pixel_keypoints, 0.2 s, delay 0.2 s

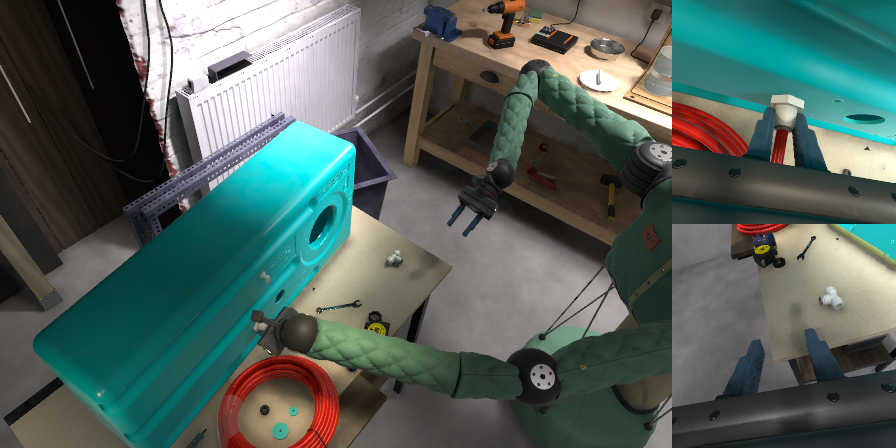R 373 10 1473, -63 78 -5, -70 -54 46, 46. L -180 268 1237, -51 13 85, 54 -72 43, 20. Camera 1209, 2 -67 -74

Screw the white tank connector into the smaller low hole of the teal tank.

R644458500 L462636528432650501428656502
